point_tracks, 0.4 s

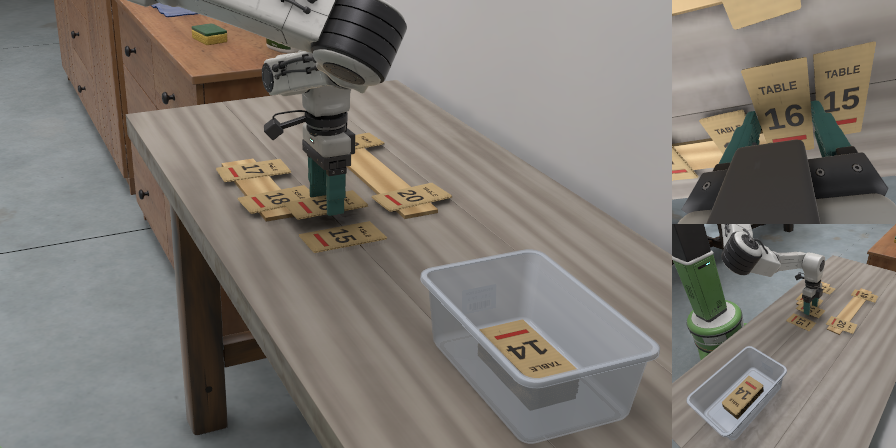R -16 -43 1598, 0 90 44, 39 40 -83, 66. Base. Camera 1498, 0 -90 -44
0: (325.2, 130.1, 1.545)
1: (316.0, 187.8, 1.633)
2: (335.5, 207.4, 1.562)
base: (0.000, 0.000, 0.000)

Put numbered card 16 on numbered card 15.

0: (322.5, 131.7, 1.539)
1: (313.4, 189.8, 1.626)
2: (332.7, 209.1, 1.556)
